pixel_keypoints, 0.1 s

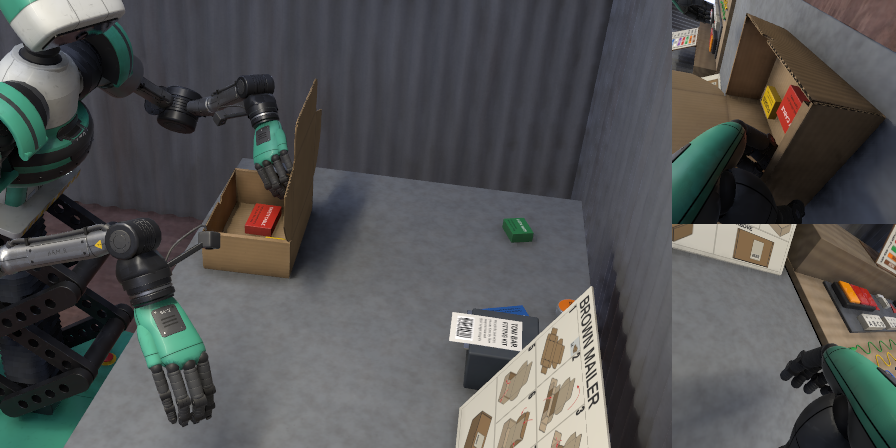R -202 227 1178, -4 84 54, 57 47 -68, 75, tips 15 2 125, 21 92 126, 4 92 125, -13 92 121, -28 93 107. L -109 -76 1819, 46 79 41, 15 -53 84, 27, tips 15 -26 124, 21 -68 125, 4 -69 125, -12 -68 121, -28 -70 109. Base. Camera 1727, 4 -85 -53

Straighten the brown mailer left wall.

R347645500335716501369781499t500500500i500500500m500500500r500500500l500500500 L419374500450437498445452502t500496500i500504500m500504500r500505500l500505500 B500500500
